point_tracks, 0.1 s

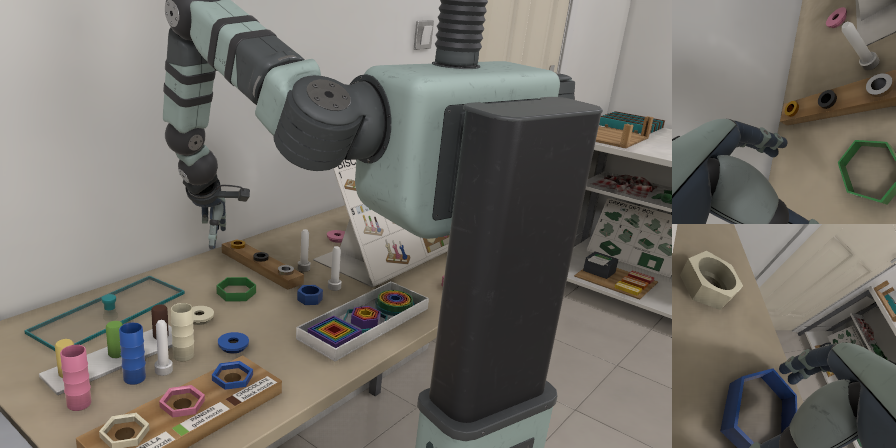R 457 17 1770, -7 92 38, 21 -35 91, 75, tips 12 -4 104, 20 84 106, 5 83 105, -9 34 55. L -246 22 1335, -4 93 37, 1 37 -93, 81, tips 12 9 104, 20 -87 105, 5 -88 105, -8 -34 55. Base. Camera 681, 5 -93 -38
0: (510.0, 187.5, 1.725)
1: (503.0, 235.6, 1.727)
2: (502.2, 222.9, 1.813)
3: (0.012, -0.004, 0.104)
4: (0.020, 0.084, 0.106)
5: (0.005, 0.083, 0.105)
6: (-0.009, 0.034, 0.055)
10: (213.6, 178.0, 1.290)
11: (211.0, 243.4, 1.288)
12: (219.0, 224.5, 1.381)
13: (0.012, 0.009, 0.104)
14: (0.020, -0.087, 0.105)
15: (0.005, -0.088, 0.105)
16: (-0.008, -0.034, 0.055)
base: (0.000, 0.000, 0.000)

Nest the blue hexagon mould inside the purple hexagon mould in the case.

0: (509.6, 189.0, 1.727)
1: (502.5, 237.0, 1.728)
2: (501.8, 224.2, 1.815)
10: (213.5, 178.1, 1.290)
11: (210.9, 243.5, 1.288)
12: (218.9, 224.5, 1.381)
13: (0.013, 0.010, 0.104)
14: (0.020, -0.088, 0.105)
